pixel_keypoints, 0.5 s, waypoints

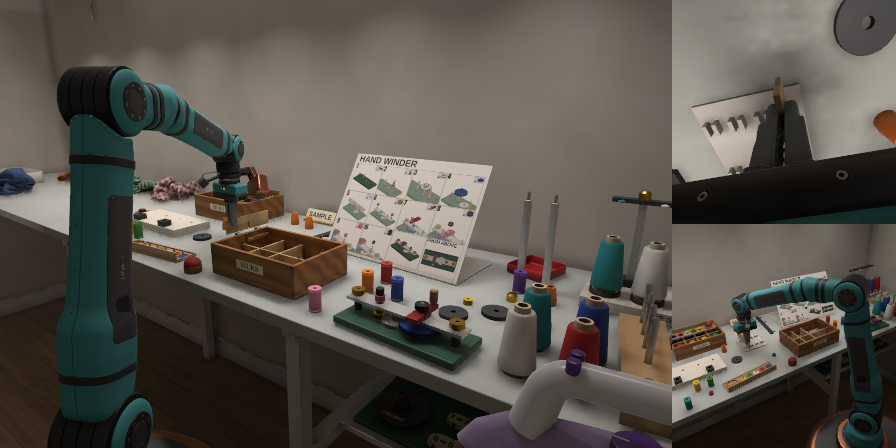R -322 -8 1398, 1 96 26, -78 -16 60, 4. Base. Camera 1220, -1 -96 -26

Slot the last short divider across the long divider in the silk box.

R401409415406472419403471415 B500500500
